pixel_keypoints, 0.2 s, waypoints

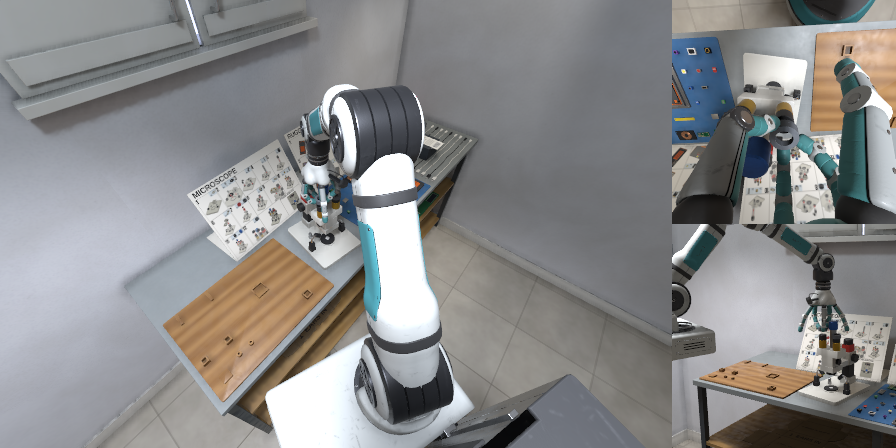R -50 -84 911, 0 66 75, -99 -10 8, 29, tips 0 -22 145, 89 -29 145, 13 19 145, -14 18 146, -90 -29 145. Base. Camera 904, 0 -66 -75

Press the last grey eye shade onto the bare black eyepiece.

R482417501489461502478460501t500528481i501499500m486478484r515476483l500500500 B499500500
